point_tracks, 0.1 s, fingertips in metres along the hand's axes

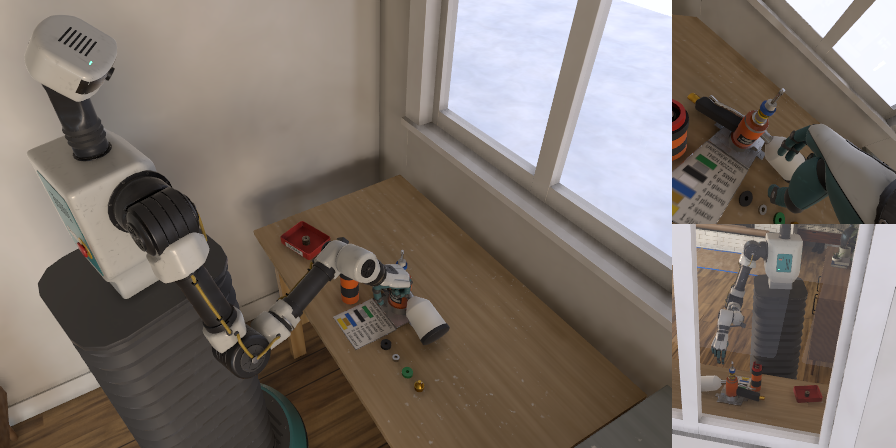R 140 186 1341, 5 75 66, 86 -38 36, 42, tips 15 18 124, 24 75 125, 6 76 125, -10 40 66, -22 39 60. Base. Camera 1213, -5 -75 -66
0: (389.8, 262.8, 1.261)
1: (379.0, 300.2, 1.330)
2: (398.7, 289.9, 1.352)
3 thumb: (0.015, 0.018, 0.124)
4 index: (0.024, 0.075, 0.125)
5 middle: (0.006, 0.076, 0.125)
6 ring: (-0.010, 0.040, 0.066)
7 little: (-0.022, 0.039, 0.060)
base: (0.000, 0.000, 0.000)

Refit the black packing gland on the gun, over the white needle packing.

0: (387.4, 283.3, 1.283)
1: (376.9, 319.1, 1.351)
2: (396.4, 308.8, 1.373)
3 thumb: (0.015, 0.018, 0.125)
4 index: (0.024, 0.075, 0.126)
